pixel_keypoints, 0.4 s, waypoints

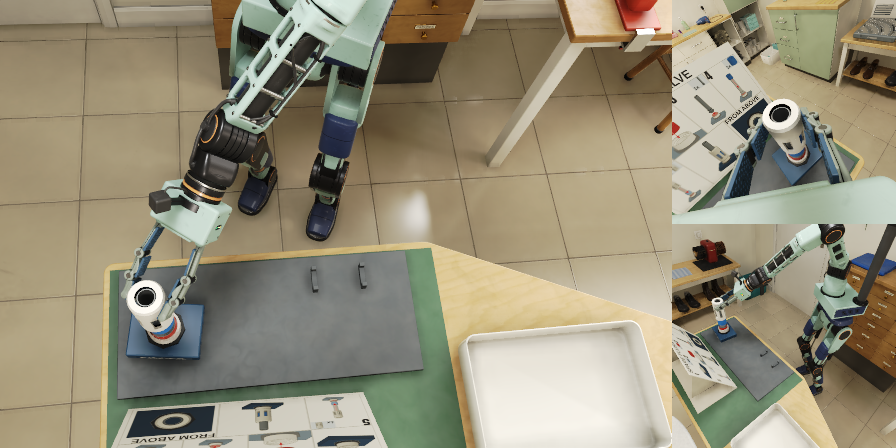R -288 112 1002, -47 86 21, -86 -50 11, 55. Camera 1216, 10 -38 -92

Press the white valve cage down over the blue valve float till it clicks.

R348513517334626517300595516
